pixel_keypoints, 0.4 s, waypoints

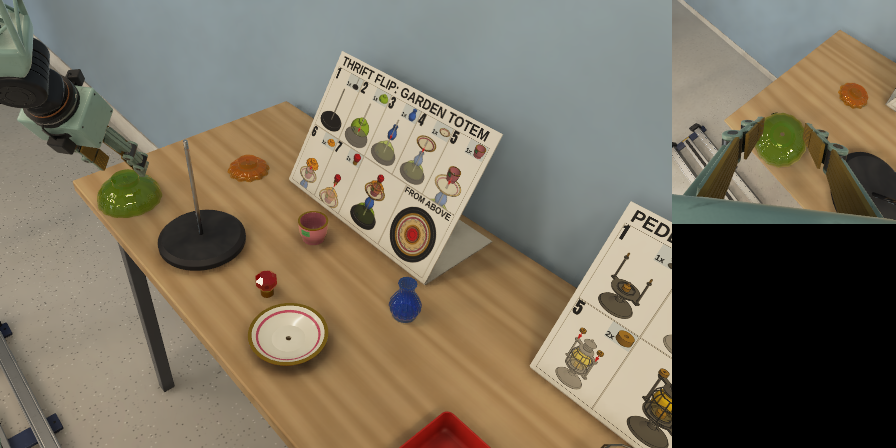R -442 -126 1257, 12 31 94, 97 16 -18, 78. Base. Camera 807, 1 -77 -64

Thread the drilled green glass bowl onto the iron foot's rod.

R257381511265414510308423511 B500500500
